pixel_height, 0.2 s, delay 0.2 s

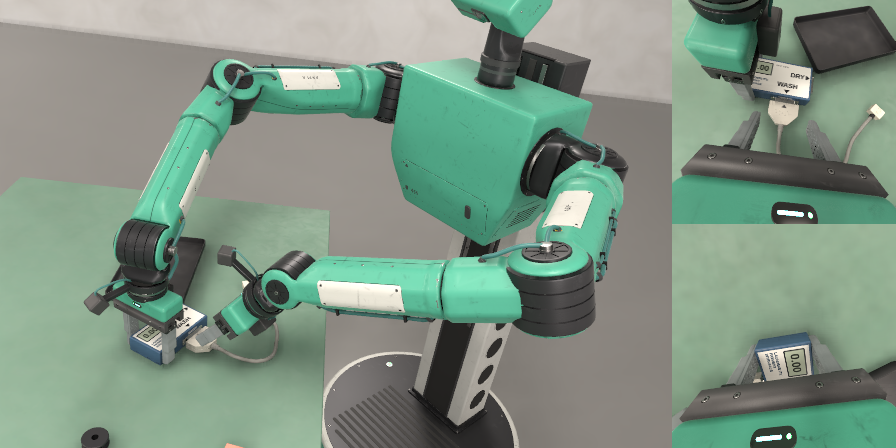R -236 730 780, 0 100 1, -88 0 48, 70. L -123 686 796, -57 76 30, 47 0 88, 67. Camera 748, 6 50 86, 99 -12 0

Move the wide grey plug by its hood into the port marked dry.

R150346017500500500486 L214326057
